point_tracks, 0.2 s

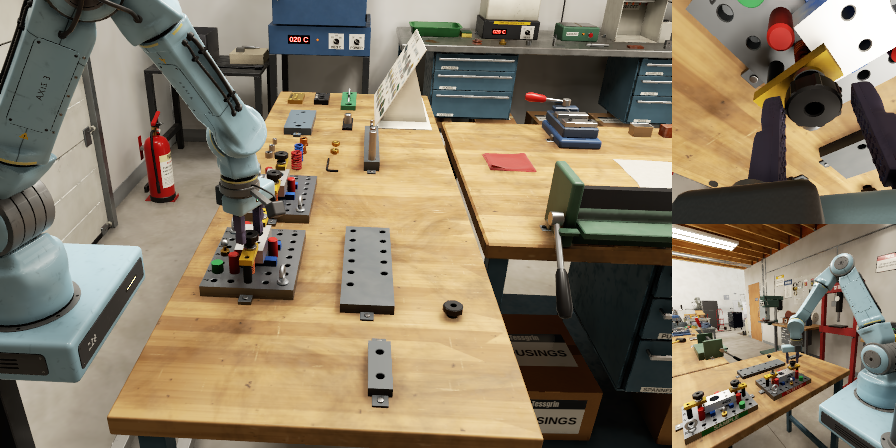R -168 22 1063, -2 89 46, 49 -39 78, 41. Base. Camera 600, 2 -89 -45
0: (237.9, 173.5, 1.007)
1: (231.1, 242.1, 1.039)
2: (251.9, 228.2, 1.086)
base: (0.000, 0.000, 0.000)

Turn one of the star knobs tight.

0: (239.6, 173.9, 1.006)
1: (235.9, 243.2, 1.036)
2: (251.0, 227.8, 1.087)
